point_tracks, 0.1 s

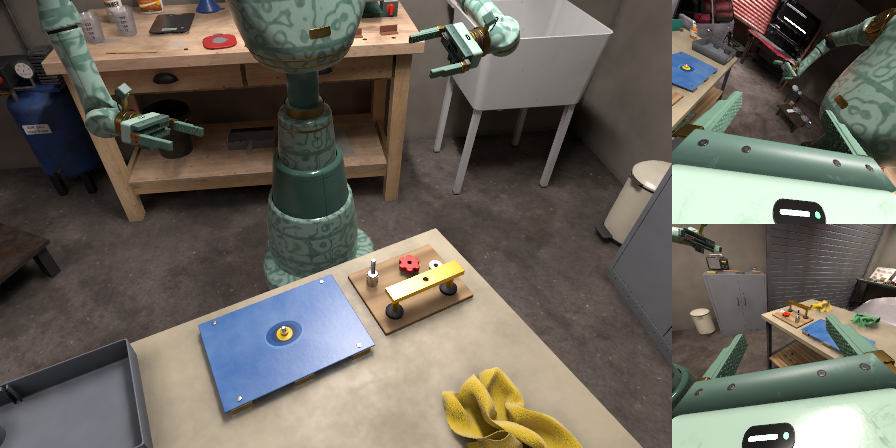R -344 -193 1000, 95 26 -19, -29 43 -86, 110. L 208 -396 1044, -94 28 -17, -33 -84 43, 110. Base. Camera 1586, -2 -73 -69
0: (136.2, 125.5, 1.023)
1: (198.1, 129.9, 1.056)
2: (164.4, 145.0, 0.944)
10: (469.2, 43.5, 1.064)
11: (412.3, 36.1, 1.072)
12: (435.3, 73.6, 1.016)
base: (0.000, 0.000, 0.000)

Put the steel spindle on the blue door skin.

0: (135.8, 126.3, 1.023)
1: (197.8, 130.6, 1.056)
2: (164.1, 145.8, 0.944)
10: (468.9, 43.8, 1.063)
11: (412.1, 36.5, 1.071)
12: (435.0, 74.1, 1.015)
base: (0.023, -0.036, -0.003)
